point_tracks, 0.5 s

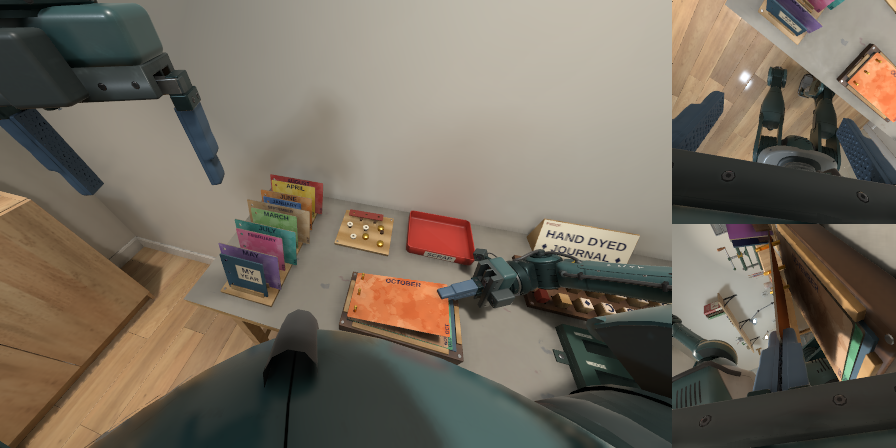R 226 147 467, -97 25 3, 20 71 67, 1. L -184 -49 223, 0 69 73, 99 -10 10, 110. Base. Head -8 47. Camera 528, 0 -69 -73
0: (500.4, 279.5, 0.464)
1: (444.0, 290.7, 0.460)
2: (442.7, 295.8, 0.474)
10: (31.0, 6.2, 0.136)
11: (217.9, 168.6, 0.229)
12: (78.2, 179.3, 0.217)
base: (0.000, 0.000, 0.000)
head: (-0.140, 0.813)

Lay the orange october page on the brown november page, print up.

0: (500.5, 278.4, 0.462)
1: (443.6, 290.5, 0.461)
2: (442.7, 295.4, 0.474)
10: (31.6, 6.4, 0.136)
11: (218.0, 168.5, 0.229)
12: (78.4, 179.3, 0.217)
